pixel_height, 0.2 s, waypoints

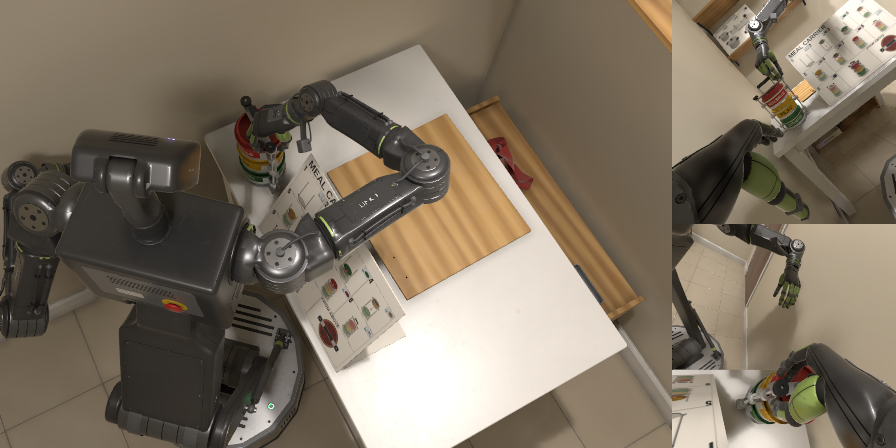R -96 1423 796, 0 100 0, -100 0 9, 32, tips 14 23 124, 24 71 126, 6 70 126, -10 40 62, -22 39 56. L -461 1506 724, 35 93 13, -86 37 -35, 96, tips 15 12 123, 21 -106 124, 4 -106 125, -13 -107 122, -28 -104 102. Base. Camera 1650, 4 92 39, 100 -4 0

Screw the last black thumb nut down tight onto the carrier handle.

R270145227500460500499t500500500i500500500m500500500r500500502l501500502 L116187143 B500500500
